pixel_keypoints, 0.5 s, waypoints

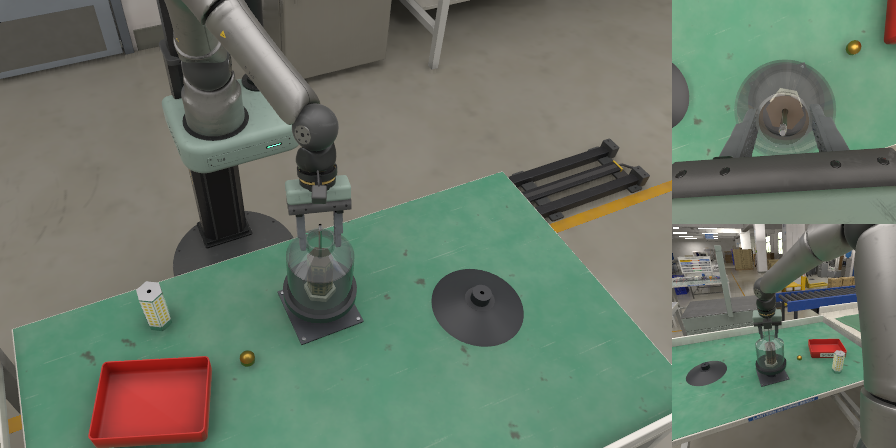R -29 31 1112, 2 85 52, -99 10 -12, 53. Camera 1087, 2 -65 -76

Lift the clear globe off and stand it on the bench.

R481384438501475442466482442
